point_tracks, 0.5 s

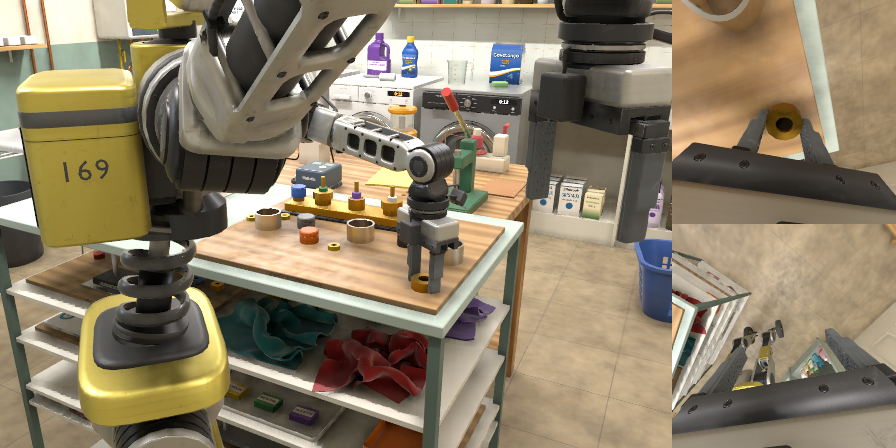R 214 -17 537, 0 94 34, 33 32 -89, 110. L 153 97 1066, 0 94 34, 50 29 -82, 46. Base. Camera 482, 0 -94 -34
0: (599.1, 62.0, 0.496)
1: (533.9, 183.7, 0.595)
2: (636.1, 227.8, 0.479)
10: (426.5, 213.5, 1.025)
11: (435.0, 286.1, 1.039)
12: (411.7, 272.2, 1.093)
base: (0.000, 0.000, 0.000)

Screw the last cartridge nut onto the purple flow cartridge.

10: (416.5, 189.7, 1.057)
11: (426.2, 258.5, 1.079)
12: (401.4, 250.1, 1.115)
